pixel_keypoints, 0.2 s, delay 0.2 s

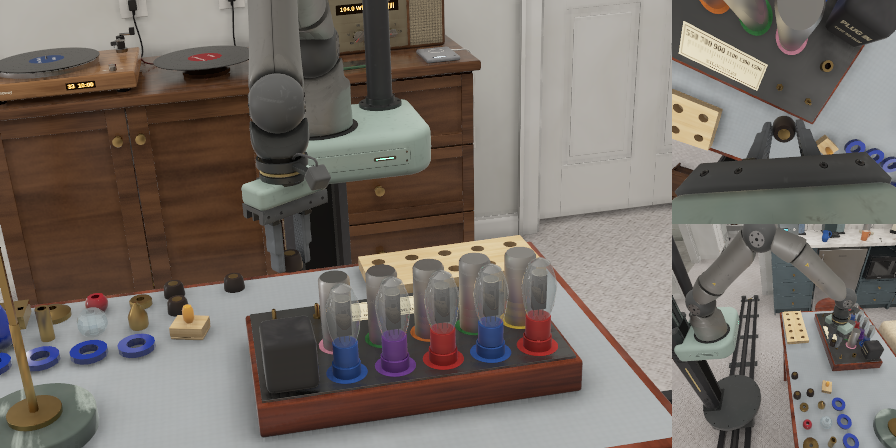R -64 47 1287, 6 92 40, -76 30 -57, 33. Base. Camera 675, -7 -92 -39

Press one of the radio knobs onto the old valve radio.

R472462481492575481465592483 B500500500
